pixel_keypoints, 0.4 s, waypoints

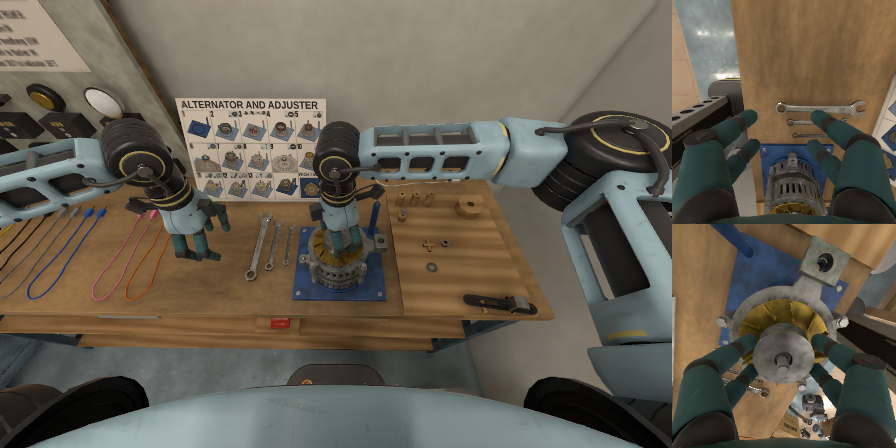R 5 28 512, 1 58 81, 37 75 -54, 56, tips 19 -36 130, 19 36 131, -19 36 131, -19 -36 131. L -258 34 485, 0 58 82, 1 -82 58, 55, tips 19 35 132, 19 -36 131, -19 -35 131, -19 35 131. Base. Head 0 54. Camera 579, 0 -58 -81

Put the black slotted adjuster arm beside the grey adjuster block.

R506431383497474414513521398t499500501i500501500m500501500r500500500 L345467500381503496371545504t500501500i500500500m500500500r500500500 B500500500 E500500
